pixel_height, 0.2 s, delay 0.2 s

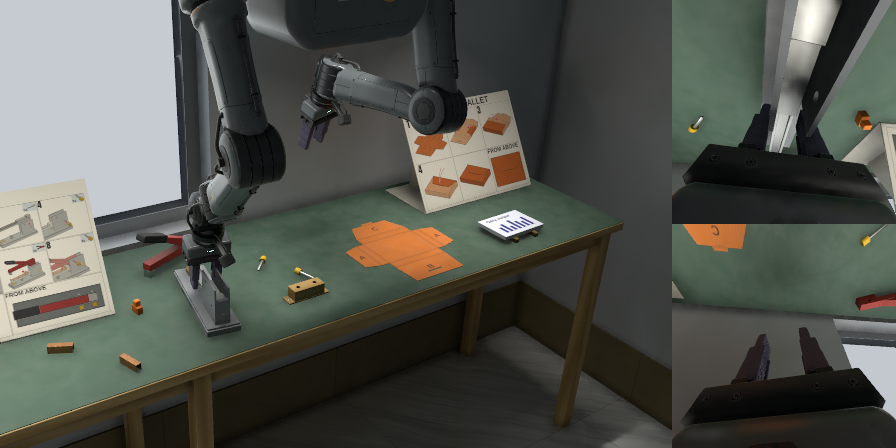R -34 703 1882, -21 93 30, -66 9 -74, 42. L -255 908 1528, -11 97 23, -90 0 -43, 38. Base. Camera 970, 2 45 90, 100 -4 0

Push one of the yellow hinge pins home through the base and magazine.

R310139267500500500501 L207268086499510501500 B500500500
